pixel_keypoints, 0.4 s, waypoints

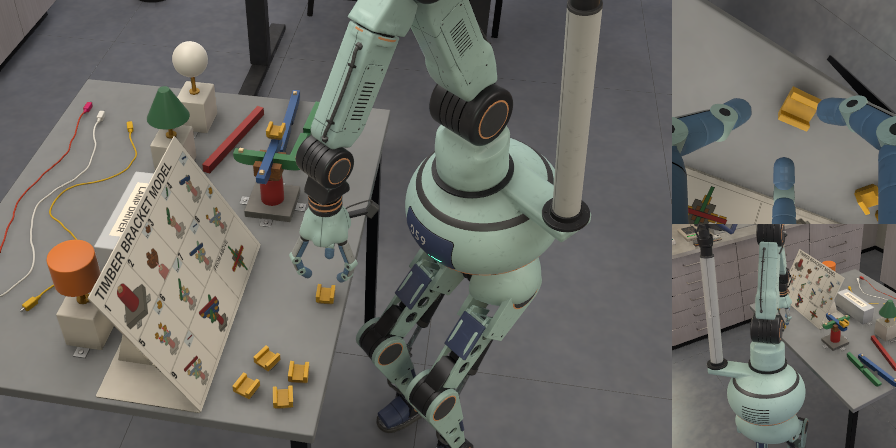R -19 79 1615, 0 73 68, -17 67 -72, 55, tips 0 -36 147, 31 18 146, -31 18 146. Base. Camera 1225, -1 -73 -68

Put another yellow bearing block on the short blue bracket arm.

R491505497494553498488599495t500499499i500500500m500500500
